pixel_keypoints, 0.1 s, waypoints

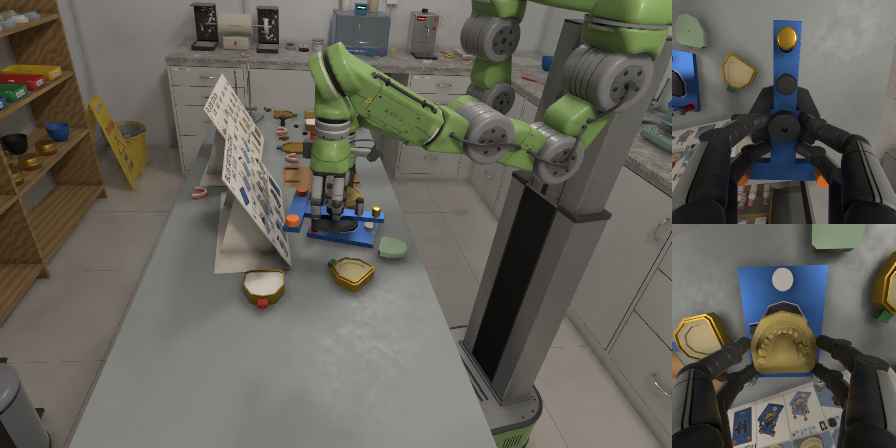R 14 -88 1230, -5 84 55, -22 52 -82, 71, tips 19 -44 147, 18 43 147, -18 41 146, -18 -41 146. L -16 -28 837, -6 84 54, -8 53 -84, 25, tips 18 21 146, 18 -21 145, -18 -21 145, -18 20 145. Base. Camera 710, 5 -84 -54

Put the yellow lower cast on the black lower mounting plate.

R504403512504452506498470516t500513499i500482498m500484498r500517498 L494388500491481507492470492t500477490i500536480m500534484r501465481 B500500499
